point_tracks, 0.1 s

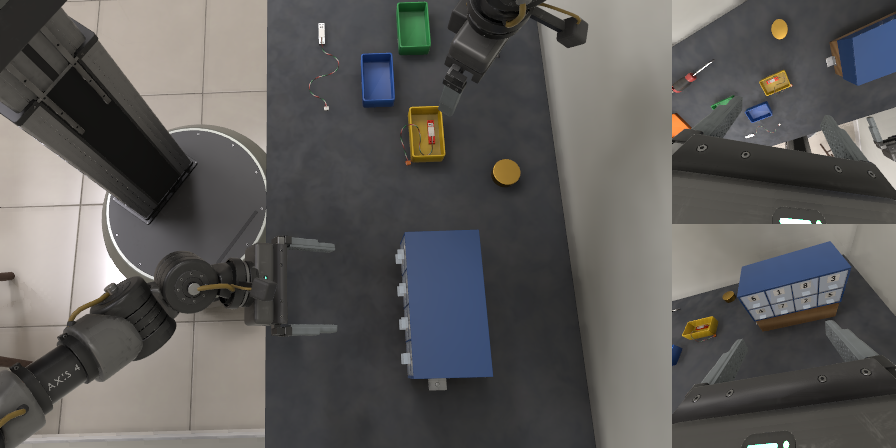R -14 95 816, 88 10 47, 3 97 -25, 110. L 179 -201 724, 2 25 97, -57 80 -20, 110. Camera 961, -2 -25 -97
0: (248.8, 283.1, 0.760)
1: (324.2, 244.0, 0.833)
2: (326.5, 330.9, 0.800)
10: (494.0, 14.5, 0.608)
11: (444.6, 108.3, 0.711)
12: (495.6, 35.0, 0.737)

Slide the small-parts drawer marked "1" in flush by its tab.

done
